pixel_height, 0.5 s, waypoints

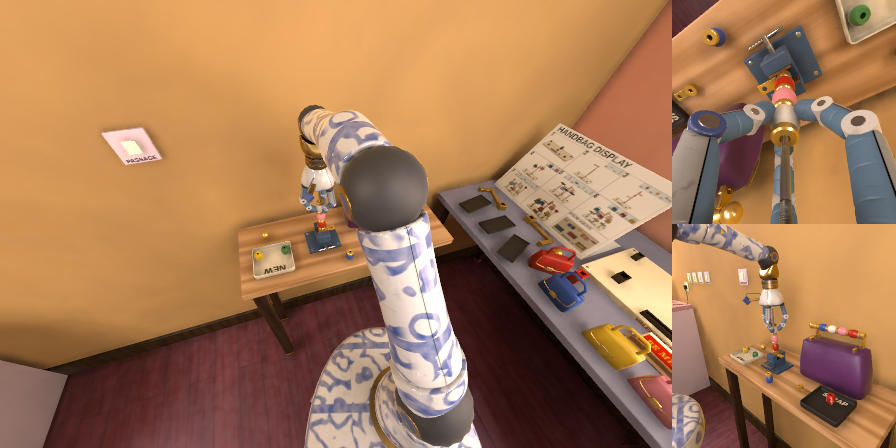R -46 507 511, 0 100 0, -74 -1 67, 21, tips 0 -17 146, 17 9 146, -17 10 146. Camera 675, 0 76 66, 100 0 0

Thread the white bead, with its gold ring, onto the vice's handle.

R319204169500502500503t500499500i502501500m499501500
